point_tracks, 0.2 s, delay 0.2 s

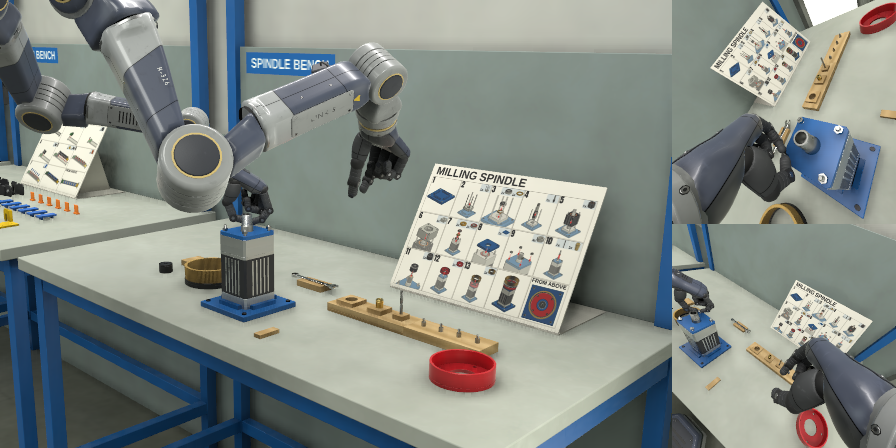R 38 -60 1303, -30 88 38, 49 -19 85, 12, tips 15 28 125, 15 66 125, 6 44 74, -10 40 66, -21 39 60. L -180 4 1650, -1 97 23, -99 3 -14, 0, tips 19 -36 105, 18 -57 108, 7 -44 66, -10 -40 59, -21 -40 53. Base. Camera 1382, 1 -98 -22
0: (382.2, 118.5, 1.258)
1: (353.9, 187.7, 1.290)
2: (362.8, 184.7, 1.317)
3: (0.015, 0.028, 0.125)
4: (0.015, 0.066, 0.125)
5: (0.006, 0.044, 0.074)
6: (-0.010, 0.040, 0.066)
7: (-0.021, 0.039, 0.060)
10: (247.3, 167.6, 1.623)
11: (243.6, 224.9, 1.649)
12: (253.3, 224.6, 1.652)
13: (0.019, -0.036, 0.105)
14: (0.018, -0.057, 0.108)
15: (0.007, -0.044, 0.066)
16: (-0.010, -0.040, 0.059)
17: (-0.021, -0.040, 0.053)
base: (0.000, 0.000, 0.000)

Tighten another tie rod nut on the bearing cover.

0: (382.8, 118.7, 1.258)
1: (354.5, 187.9, 1.289)
2: (363.3, 185.0, 1.316)
5: (0.006, 0.044, 0.075)
7: (-0.021, 0.039, 0.059)
10: (247.7, 168.9, 1.624)
11: (244.4, 225.5, 1.655)
12: (252.7, 226.5, 1.647)
13: (0.018, -0.046, 0.100)
14: (0.022, -0.044, 0.101)
15: (0.007, -0.045, 0.063)
16: (-0.010, -0.041, 0.057)
17: (-0.021, -0.041, 0.052)
